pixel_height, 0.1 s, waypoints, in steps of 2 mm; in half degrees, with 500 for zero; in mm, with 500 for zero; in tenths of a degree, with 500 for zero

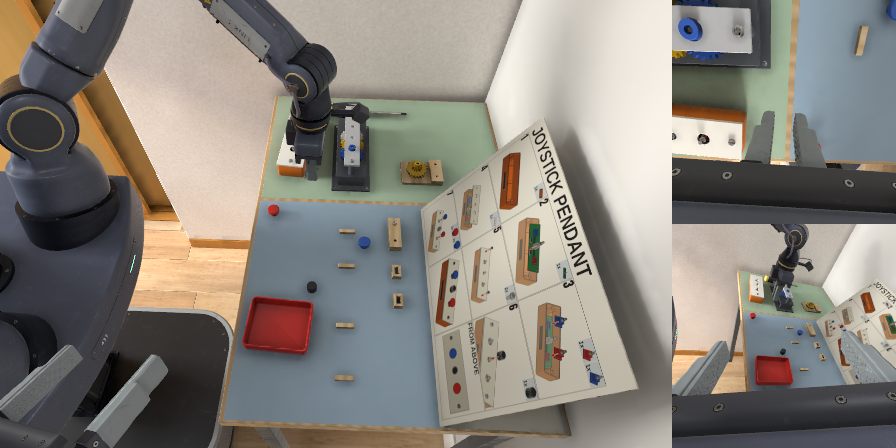R -208 402 118, 35 32 88, 89 -40 -21, 110. L -37 636 575, -1 100 0, -9 0 -100, 18. Base. Camera 1524, 1 82 57, 100 -1 0

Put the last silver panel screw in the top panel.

R104365561500500500500 L344184445501475499500 B500500500
